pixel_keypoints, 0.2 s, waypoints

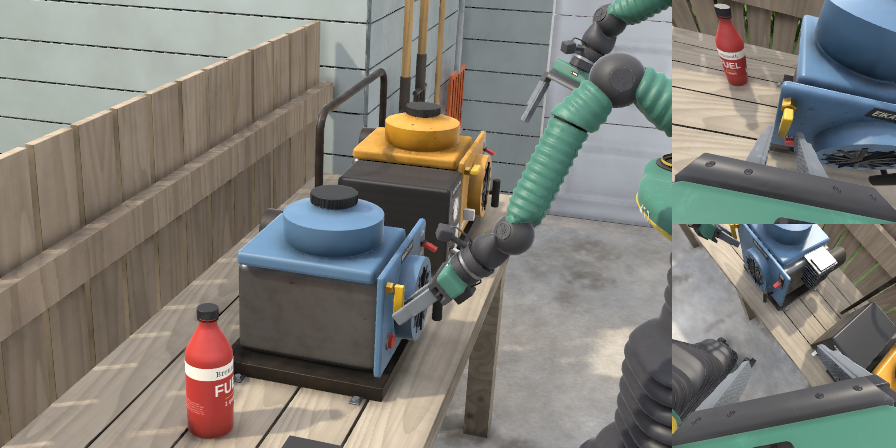R 467 -208 2102, -45 86 24, -68 -50 53, 110. L 127 163 1778, -69 55 47, 34 -32 88, 35. Base. Camera 1746, 2 -94 -35

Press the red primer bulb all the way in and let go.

R738284500 L624607508581646510572664510 B500500500
